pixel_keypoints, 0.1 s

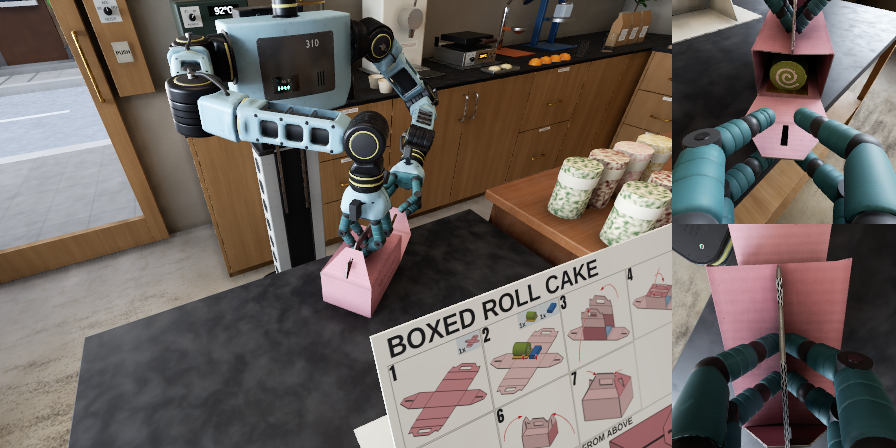R 57 41 679, 4 81 58, 87 26 -41, 0, tips 19 -8 129, 19 5 129, -19 7 129, -19 -6 129. L 144 -34 829, -33 86 -40, -92 -20 33, 14, tips 19 15 131, 19 -15 131, -19 -15 131, -19 15 131. Base. Camera 522, -4 -81 -59

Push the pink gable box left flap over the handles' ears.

R529451500523528502534533498t500514493i500476484m500473482r500525485 L572415492550471490567476487t500499500i500500500m500500500r500500500
